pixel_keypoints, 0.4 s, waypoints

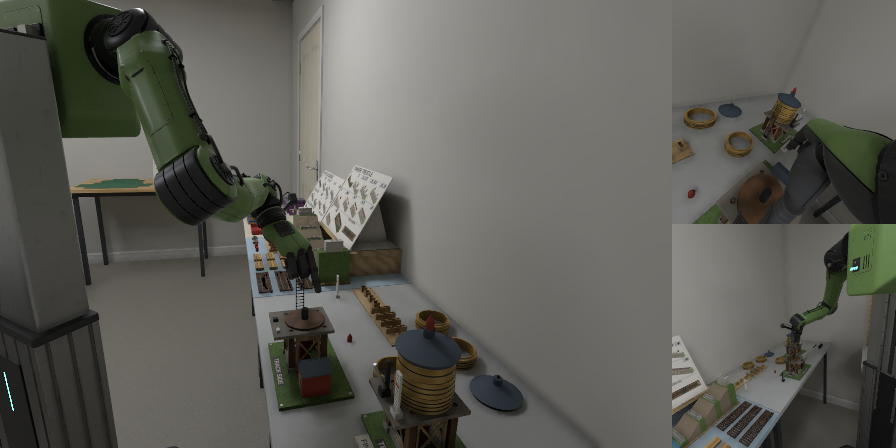R -69 123 793, 17 95 26, 57 12 -81, 69, tips 15 -11 123, 15 102 125, 6 43 75, -10 40 66. Base. Camera 524, 3 -97 -26

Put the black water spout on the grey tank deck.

R456504499460577484474587516t500523502i500480501m500499501r500500499
